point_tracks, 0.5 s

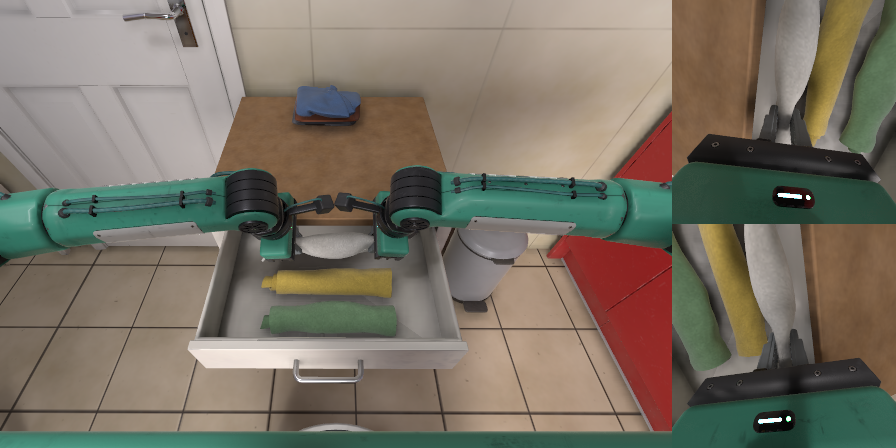R 76 37 656, -17 35 92, 1 -93 36, 17. L -80 38 655, 18 34 92, 0 94 -35, 18. Base. Head 0 50. Camera 1307, 0 -64 -77
0: (393.3, 219.7, 0.545)
1: (373.5, 250.4, 0.649)
2: (372.9, 232.6, 0.662)
10: (273.6, 221.5, 0.544)
11: (294.5, 251.6, 0.648)
12: (295.3, 233.1, 0.661)
base: (0.000, 0.000, 0.000)
head: (0.000, 0.873)

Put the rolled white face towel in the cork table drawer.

0: (390.9, 226.5, 0.572)
1: (372.1, 251.8, 0.679)
2: (371.6, 234.9, 0.690)
10: (276.3, 227.6, 0.569)
11: (296.2, 252.7, 0.676)
12: (296.8, 235.0, 0.687)
